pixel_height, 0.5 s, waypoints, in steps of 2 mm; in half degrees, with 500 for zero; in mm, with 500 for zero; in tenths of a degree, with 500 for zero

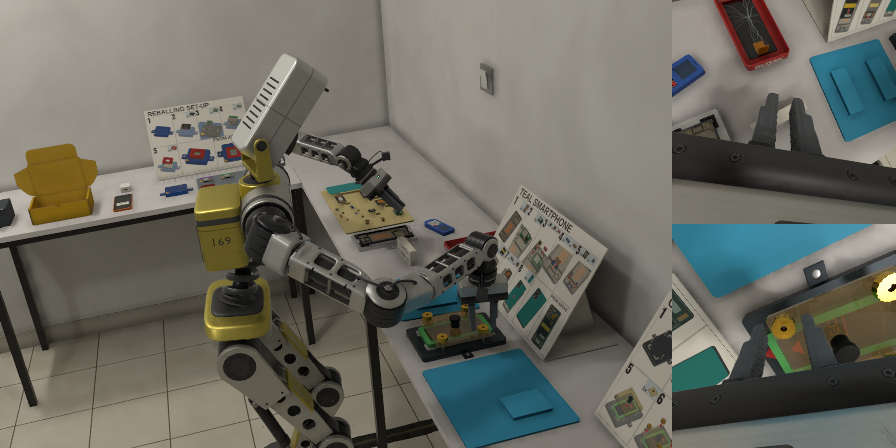R 255 992 1500, 0 100 0, -100 0 -6, 38. L 100 887 2002, 66 70 -27, -38 0 -93, 14. Base. Camera 1835, -4 42 91, 99 10 0

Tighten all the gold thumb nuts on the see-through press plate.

R478307436500367500500 L399205474 B500500500
